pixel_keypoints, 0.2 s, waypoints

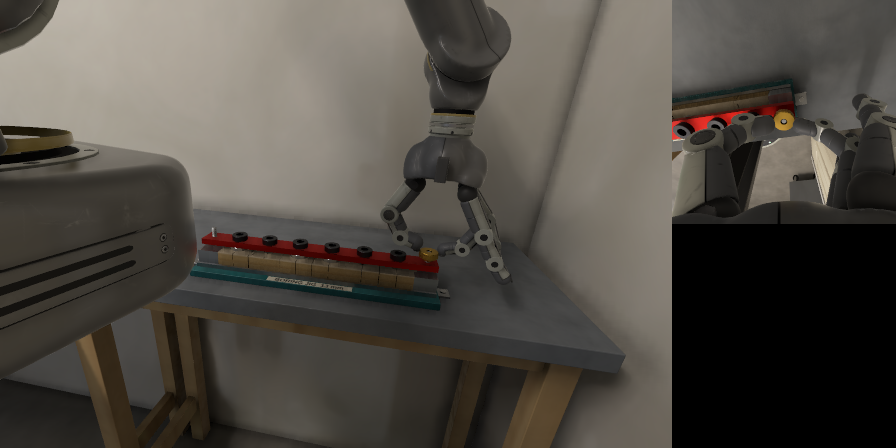R 149 42 482, -5 94 34, 93 17 -33, 22, tips 0 -23 158, 30 97 175, 0 21 160, -30 103 173. Base. Camera 268, 5 -94 -33

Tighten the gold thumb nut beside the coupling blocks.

R605427499586533508597544486t500509496i500498502m500485493r500505497 B500500500
